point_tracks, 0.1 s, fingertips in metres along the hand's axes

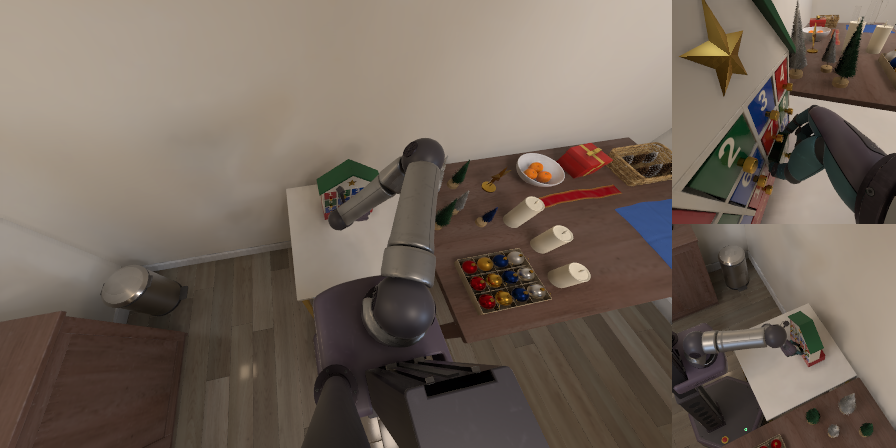R 95 -80 1010, -12 -15 98, 98 -18 9, 29, tips 15 15 125, 15 75 126, 7 45 63, -10 43 56, -22 42 51. Base. Camera 935, 0 -50 -87
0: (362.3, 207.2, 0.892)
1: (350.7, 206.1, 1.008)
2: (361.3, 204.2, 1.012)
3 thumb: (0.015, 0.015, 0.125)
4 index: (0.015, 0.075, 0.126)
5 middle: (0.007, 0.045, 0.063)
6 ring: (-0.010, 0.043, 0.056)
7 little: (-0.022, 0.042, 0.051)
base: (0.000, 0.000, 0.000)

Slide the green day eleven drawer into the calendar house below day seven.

0: (362.5, 207.4, 0.893)
1: (352.4, 205.9, 1.009)
2: (359.8, 204.6, 1.012)
3 thumb: (0.015, 0.024, 0.124)
4 index: (0.016, 0.066, 0.125)
